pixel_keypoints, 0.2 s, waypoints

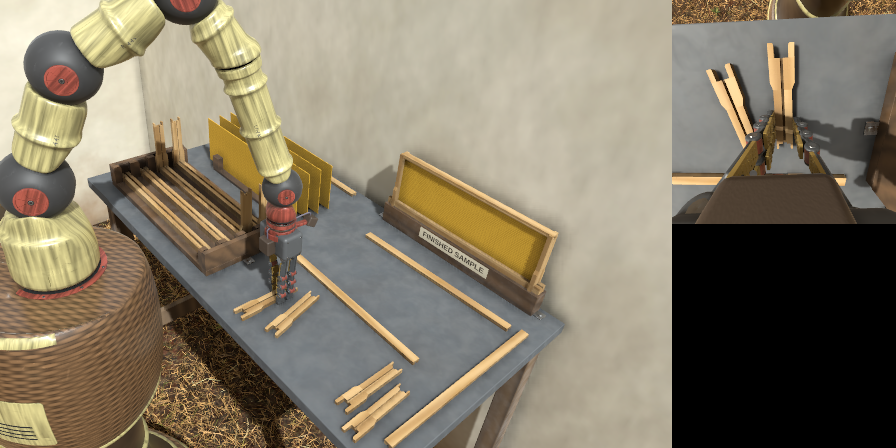R -131 151 1287, -8 82 57, -67 -47 57, 26. Base. Camera 895, 8 -81 -58

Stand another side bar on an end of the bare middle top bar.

R444532497448599500439587495 B500500500
